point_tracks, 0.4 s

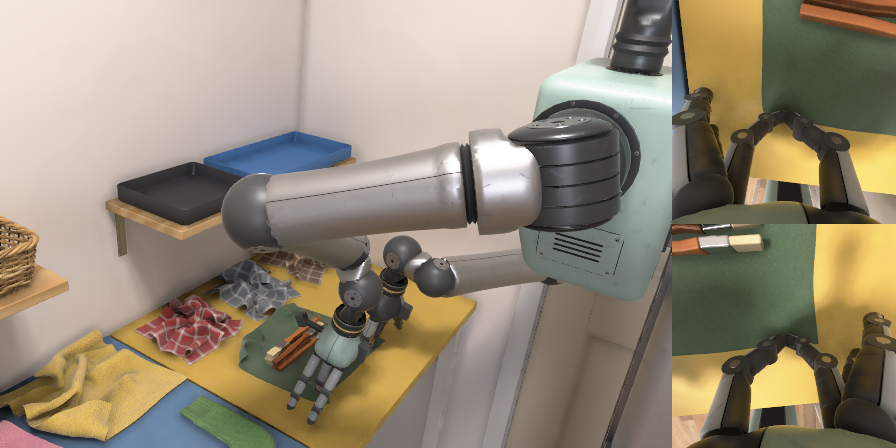R 78 251 1240, -23 82 53, 55 -34 76, 0, tips 0 -6 145, 23 90 139, 0 4 148, -23 88 141. L -21 309 1090, -27 84 47, 47 -31 83, 0, tips 0 8 144, 23 -83 143, 0 -2 147, -23 -87 141. Base. Camera 1549, 8 -91 -41
0: (385.9, 297.0, 1.176)
1: (368.5, 340.5, 1.232)
2: (373.1, 335.9, 1.247)
3: (0.000, -0.006, 0.145)
4: (0.023, 0.090, 0.139)
5: (0.000, 0.004, 0.148)
6: (-0.023, 0.088, 0.141)
10: (341.4, 337.3, 1.034)
11: (326.3, 381.4, 1.098)
12: (321.3, 387.1, 1.081)
13: (0.000, 0.008, 0.144)
14: (0.023, -0.083, 0.143)
15: (0.000, -0.002, 0.147)
16: (-0.023, -0.087, 0.141)
base: (0.000, 0.000, 0.000)

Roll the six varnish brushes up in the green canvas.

0: (384.6, 287.4, 1.170)
1: (367.2, 331.5, 1.226)
2: (371.9, 327.0, 1.242)
3: (0.000, -0.003, 0.144)
4: (0.023, 0.086, 0.142)
5: (0.000, 0.000, 0.145)
6: (-0.023, 0.091, 0.138)
10: (339.7, 326.9, 1.030)
11: (324.8, 371.7, 1.094)
12: (319.5, 377.4, 1.077)
13: (0.000, -0.005, 0.138)
14: (0.023, -0.079, 0.145)
15: (0.000, 0.022, 0.133)
16: (-0.023, -0.082, 0.143)
